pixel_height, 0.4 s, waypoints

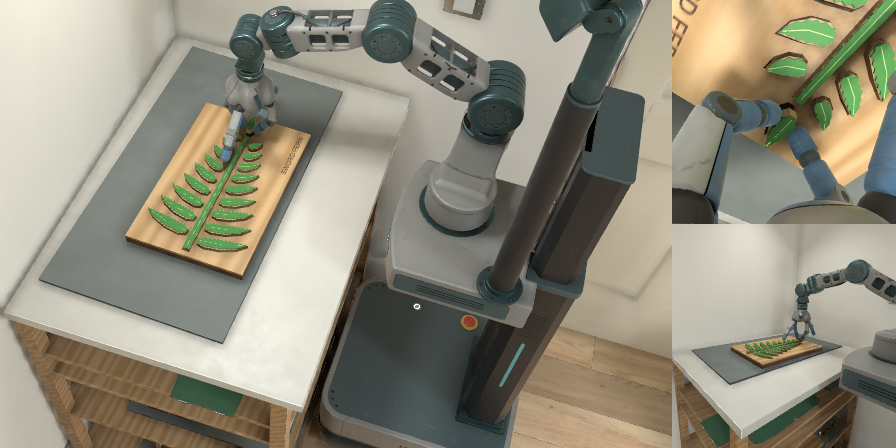R -85 1428 1302, 0 100 1, -91 -1 42, 15, tips 0 -17 157, 114 0 146, 0 17 158, -114 0 146. Base. Camera 1491, 6 81 59, 100 -8 0

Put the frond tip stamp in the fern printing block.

R250127051500501500486t500503499i500500500m500495497r500500500 B500500500
